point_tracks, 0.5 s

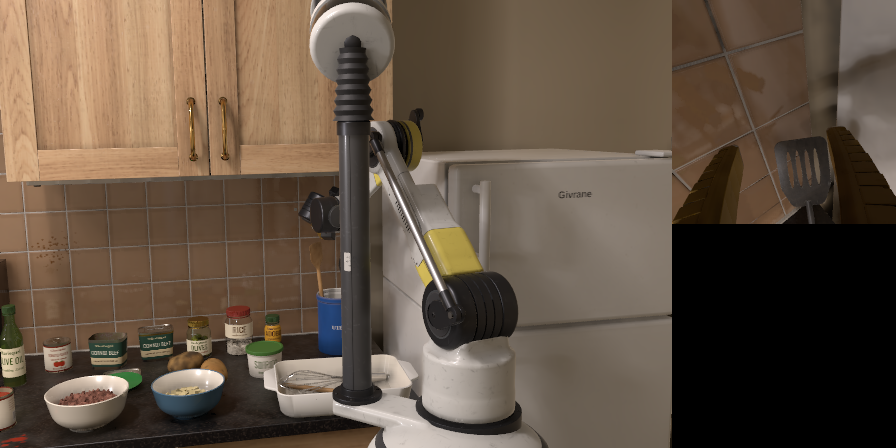R 21 32 1949, 27 26 93, 96 1 -29, 89. Camera 625, -2 -99 -15
0: (330.7, 223.1, 1.838)
1: (324.5, 233.5, 1.965)
2: (360.5, 234.2, 1.934)

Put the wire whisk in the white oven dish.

0: (338.4, 225.7, 1.853)
1: (329.3, 238.9, 1.976)
2: (365.5, 240.4, 1.949)
